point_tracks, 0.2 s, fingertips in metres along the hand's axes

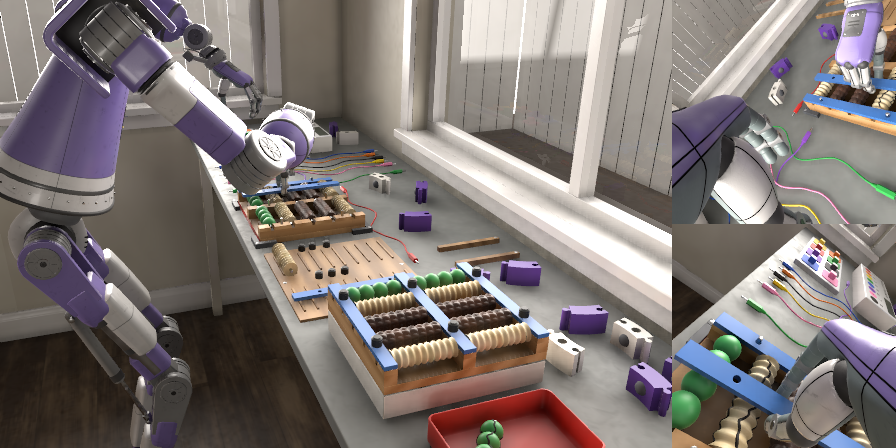R -135 -91 1640, 1 92 39, -32 -37 87, 8, tips 15 29 124, 16 62 126, 6 44 74, -10 40 66. L -264 -302 1778, 1 92 39, -98 -7 19, 61, tips 15 -9 124, 21 -85 125, 4 -85 125, -12 -85 122. Base. Camera 611, -1 -92 -39
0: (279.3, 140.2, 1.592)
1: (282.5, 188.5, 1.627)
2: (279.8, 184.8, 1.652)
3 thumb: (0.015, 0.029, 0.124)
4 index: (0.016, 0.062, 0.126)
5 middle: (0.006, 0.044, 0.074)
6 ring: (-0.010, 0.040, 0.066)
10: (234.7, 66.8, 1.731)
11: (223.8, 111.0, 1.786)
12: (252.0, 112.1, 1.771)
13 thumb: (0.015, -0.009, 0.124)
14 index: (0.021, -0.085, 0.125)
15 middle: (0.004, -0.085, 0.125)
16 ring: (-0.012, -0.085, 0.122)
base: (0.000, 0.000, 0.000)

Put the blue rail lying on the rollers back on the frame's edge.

0: (279.1, 137.4, 1.590)
1: (282.0, 185.3, 1.628)
2: (280.1, 182.7, 1.646)
3 thumb: (0.016, 0.039, 0.121)
4 index: (0.017, 0.051, 0.122)
5 middle: (0.006, 0.044, 0.071)
6 ring: (-0.010, 0.040, 0.063)
10: (234.7, 66.8, 1.731)
11: (223.7, 111.0, 1.786)
12: (252.1, 112.1, 1.771)
16 ring: (-0.012, -0.084, 0.122)
